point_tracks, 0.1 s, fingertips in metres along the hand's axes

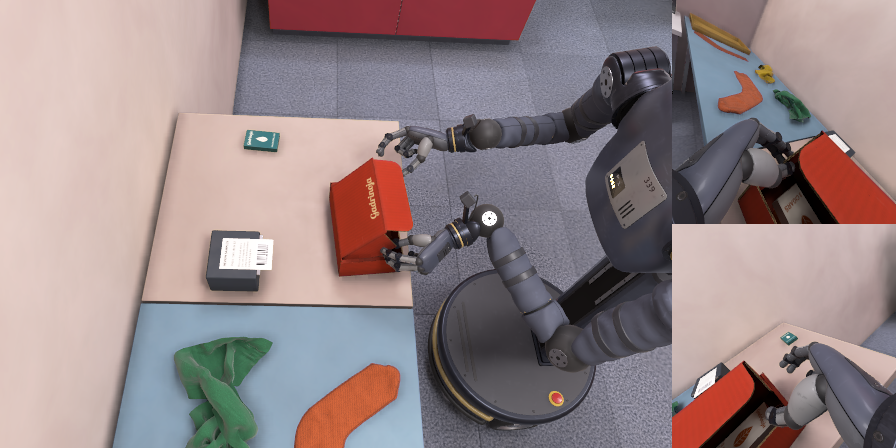R 136 -150 1251, -72 69 7, -64 -70 32, 62, tips 15 9 125, 24 86 126, 6 85 125, -10 40 66, -22 39 59. L 117 57 1160, -91 -7 41, 29 -82 49, 0, tips 16 -39 124, 24 -55 126, 6 -54 125, -10 -43 56, -22 -42 51. Base. Camera 1134, 6 -50 -86
0: (428.9, 125.0, 1.243)
1: (403.7, 171.7, 1.238)
2: (380.6, 149.1, 1.264)
3 thumb: (0.015, 0.009, 0.125)
4 index: (0.024, 0.086, 0.126)
5 middle: (0.006, 0.085, 0.125)
6 ring: (-0.010, 0.040, 0.066)
7 little: (-0.022, 0.039, 0.059)
10: (441.6, 253.7, 1.111)
11: (388.8, 244.8, 1.165)
12: (386.6, 252.6, 1.155)
13 thumb: (0.016, -0.039, 0.124)
14 index: (0.024, -0.055, 0.126)
15 middle: (0.006, -0.054, 0.125)
16 ring: (-0.010, -0.043, 0.056)
17 little: (-0.022, -0.042, 0.051)
base: (0.000, 0.000, 0.000)

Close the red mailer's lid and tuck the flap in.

0: (426.8, 107.7, 1.220)
1: (406.1, 158.6, 1.227)
2: (380.2, 137.2, 1.246)
3 thumb: (0.015, 0.008, 0.125)
7 little: (-0.021, 0.039, 0.059)
10: (441.2, 253.8, 1.111)
11: (388.6, 245.0, 1.166)
12: (386.4, 252.6, 1.156)
13 thumb: (0.014, -0.048, 0.121)
14 index: (0.022, -0.047, 0.123)
15 middle: (0.006, -0.052, 0.124)
16 ring: (-0.011, -0.042, 0.056)
